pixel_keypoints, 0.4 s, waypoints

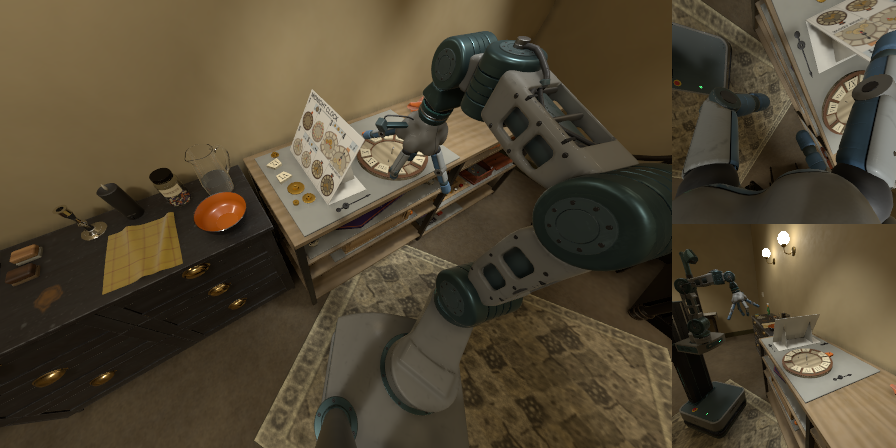R 177 -157 593, -9 38 92, 64 -69 34, 58, tips 0 -39 158, 124 0 138, 0 38 157, -124 0 138. Base. Head 10 55. Camera 1557, 0 -57 -82

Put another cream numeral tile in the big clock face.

R585358504558422504572399500i500500501m500500500r500500500 B604510620
